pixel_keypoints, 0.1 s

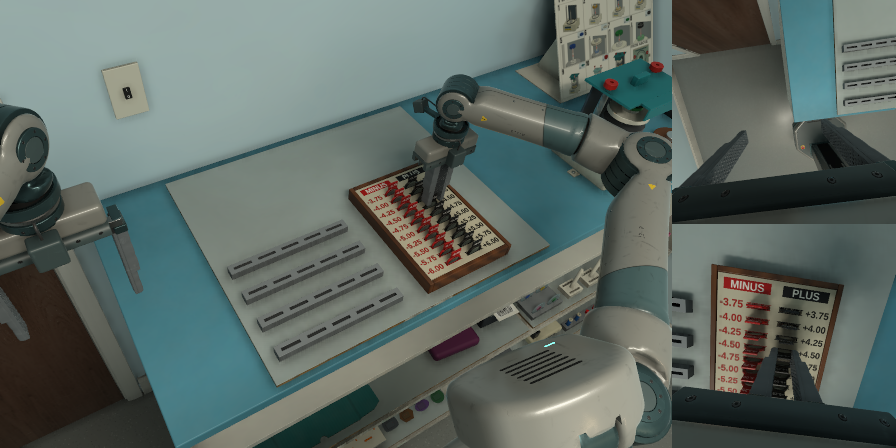R 216 -62 1215, -5 67 74, 86 -35 38, 23. L -321 100 684, -5 67 74, 85 -36 38, 128. Base. Camera 917, 5 -67 -74

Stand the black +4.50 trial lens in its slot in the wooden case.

R606396500586464498605451502 L212525500303582500182655500 B500500500
